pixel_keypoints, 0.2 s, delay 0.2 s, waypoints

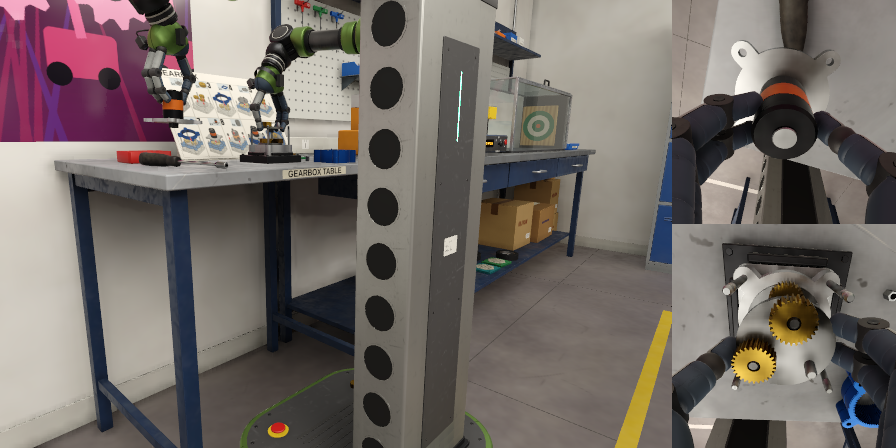R -182 -271 1161, -2 97 22, 55 -17 82, 60, tips 0 -38 145, 12 39 147, -12 39 147. L -352 -274 907, -1 98 20, 46 -17 87, 33, tips 0 27 145, 12 -23 145, -12 -24 145. Base. Camera 918, 1 -98 -20

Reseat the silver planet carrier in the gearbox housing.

R433291502425359507442359498t500517497i500485498m500486498 L333219500344308493330306506t500472489i500523491m500523491 B500500500
